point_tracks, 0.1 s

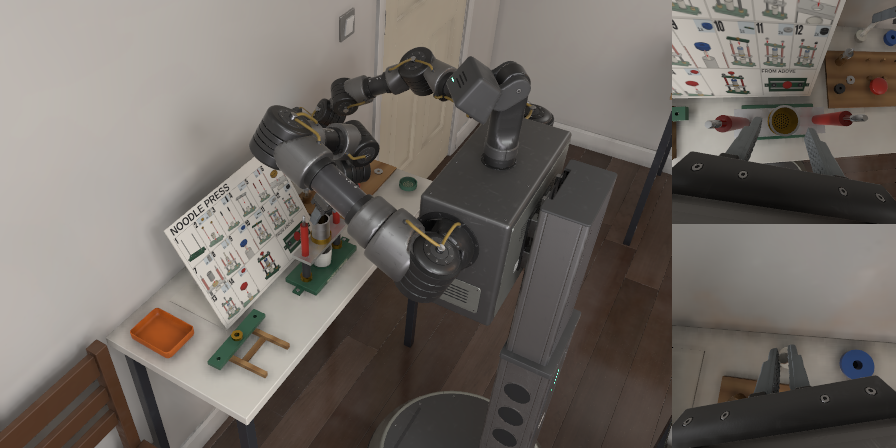R -120 -204 2117, -50 56 66, 26 -63 73, 12. L -29 -27 1741, -30 47 83, 72 -46 52, 60. Base. Camera 1322, -1 -75 -66
0: (314.9, 132.1, 2.038)
1: (294.7, 160.1, 2.105)
2: (297.8, 154.2, 2.129)
10: (337.7, 188.4, 1.641)
11: (334.9, 205.5, 1.761)
12: (311.9, 219.7, 1.720)
base: (0.000, 0.000, 0.000)

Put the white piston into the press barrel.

0: (315.5, 127.4, 2.013)
1: (295.7, 154.8, 2.085)
2: (297.6, 151.2, 2.099)
10: (337.1, 179.6, 1.603)
11: (334.0, 197.5, 1.724)
12: (310.6, 211.8, 1.683)
